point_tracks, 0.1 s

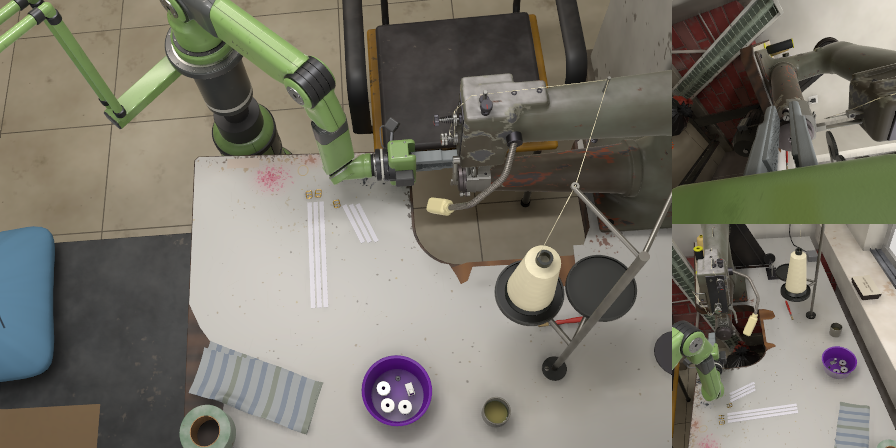R 243 -129 1476, 99 -7 -8, -10 -38 -92, 15. Camera 1406, -10 -38 -92
0: (397.6, 162.2, 1.485)
1: (458.3, 161.4, 1.492)
2: (459.2, 153.3, 1.460)

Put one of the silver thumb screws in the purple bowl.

0: (397.8, 162.1, 1.485)
1: (458.4, 161.4, 1.492)
2: (459.4, 153.3, 1.460)
